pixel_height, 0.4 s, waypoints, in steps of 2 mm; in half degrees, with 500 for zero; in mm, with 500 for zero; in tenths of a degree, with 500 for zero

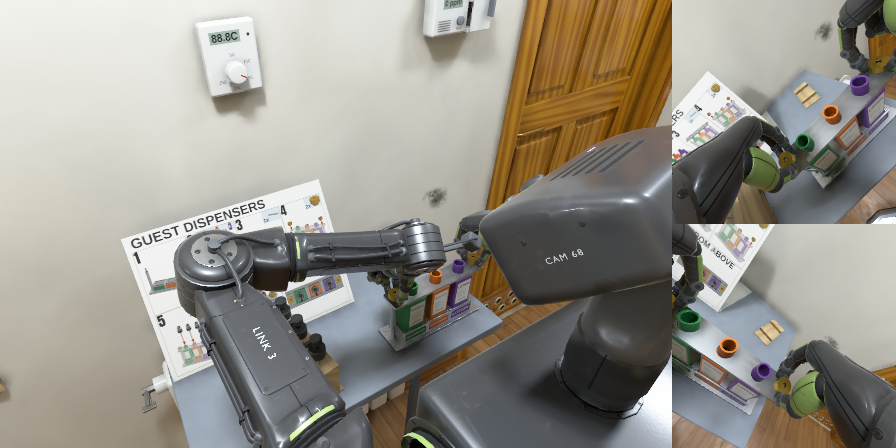R 269 584 684, -1 100 -1, -54 0 84, 16, tips 11 30 124, 23 59 122, 11 62 126, -10 40 61, -21 40 55. L 94 583 584, -1 100 0, 28 0 -96, 15, tips 18 -31 124, 24 -62 125, 6 -62 125, -10 -40 61, -21 -40 55. Base. Camera 1625, -2 58 82, 100 4 0

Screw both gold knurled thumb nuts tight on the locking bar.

R470257519499562499484t509532487i500498499m494479490r500501497l500500497 L395292521500548499485t498470487i497516494m499515493r500499496l500500497 B500500500
